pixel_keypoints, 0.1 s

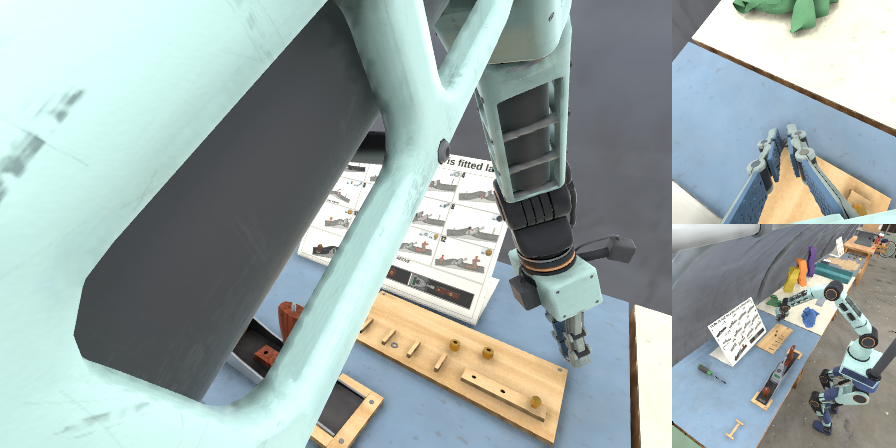R 355 188 541, 45 79 42, 11 41 -90, 11. Base. Camera 423, 4 -91 -41

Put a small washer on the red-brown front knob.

R714596500724671496737691504 B500500500
